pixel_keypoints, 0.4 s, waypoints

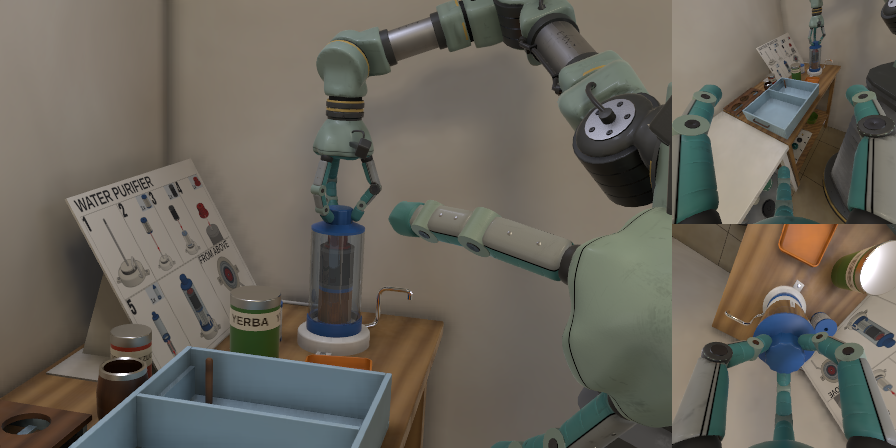R 7 -20 1313, -4 97 23, -98 -9 18, 38, tips 0 -24 146, 22 14 146, -27 15 146. L 102 46 457, -38 6 92, 84 -39 37, 142, tips 0 82 147, 71 -41 147, -71 -41 147. Base. Camera 498, 4 -97 -22

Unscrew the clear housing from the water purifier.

R507368500517479506490480493t500521490i474484485m531486484 L847638500784535500564723500 B500500500
